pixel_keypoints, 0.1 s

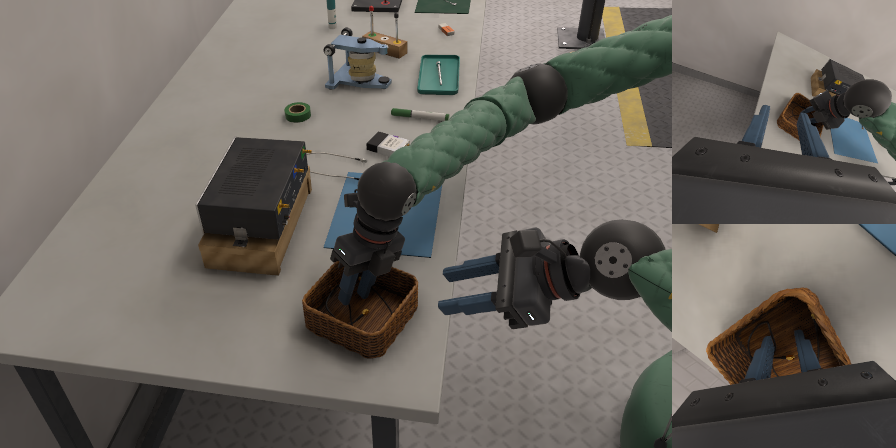R 31 116 1157, -22 79 57, 78 -21 59, 30. L 147 83 873, -80 21 56, 21 -77 60, 40. Camera 1710, -7 -76 -64

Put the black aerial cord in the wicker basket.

R532514487503605487526593488 L706572500617568500612626500
